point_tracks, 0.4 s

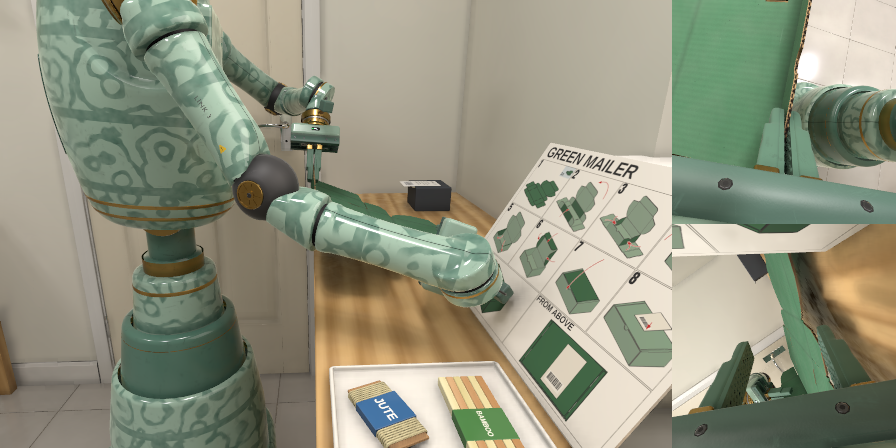R 173 43 748, 5 -7 100, -33 94 8, 60. L -52 -107 969, -3 96 -29, -99 -6 -9, 3. Base. Camera 346, 0 -96 -29
0: (449.3, 258.0, 0.629)
1: (442.7, 225.9, 0.745)
2: (426.6, 269.0, 0.752)
10: (314.5, 127.9, 1.004)
11: (307.0, 175.1, 0.968)
12: (317.2, 175.7, 0.970)
base: (0.000, 0.000, 0.000)

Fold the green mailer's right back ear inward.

0: (448.0, 257.8, 0.636)
1: (441.8, 226.2, 0.752)
2: (425.8, 268.8, 0.759)
10: (304.3, 111.9, 0.991)
11: (302.0, 159.7, 0.956)
12: (311.0, 159.3, 0.957)
